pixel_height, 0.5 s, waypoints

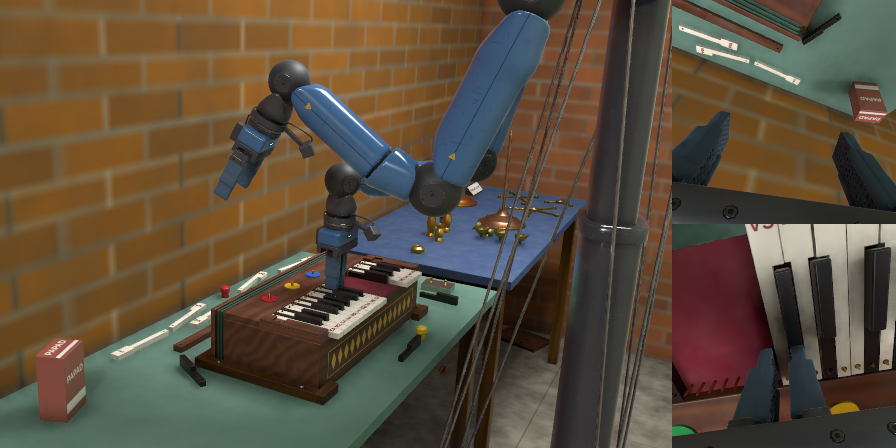R 19 543 1492, -3 100 2, -47 0 -88, 15. L -179 309 1353, -45 88 11, -24 0 -97, 94. Base. Camera 677, 1 27 96, 100 -4 0

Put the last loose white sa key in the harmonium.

R336231244 L233184368 B500500500
